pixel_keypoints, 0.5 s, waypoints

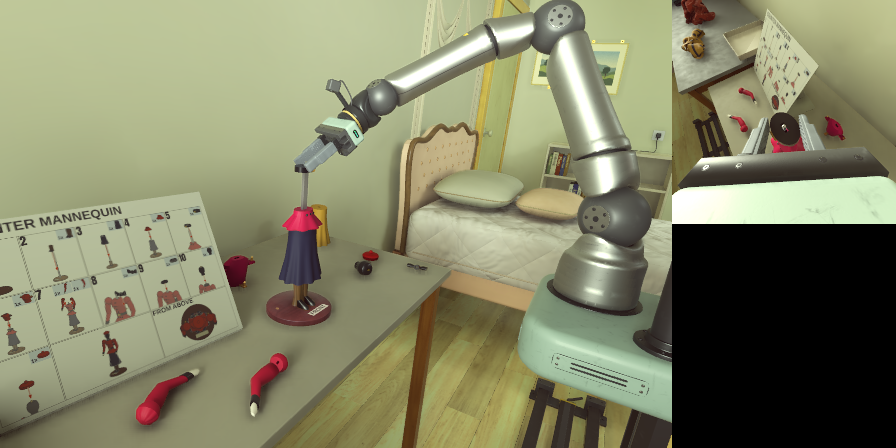R -63 -127 914, -72 66 -19, -48 -28 83, 42. Base. Camera 487, 7 -95 -29

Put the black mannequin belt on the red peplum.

R508400520473458524462449517
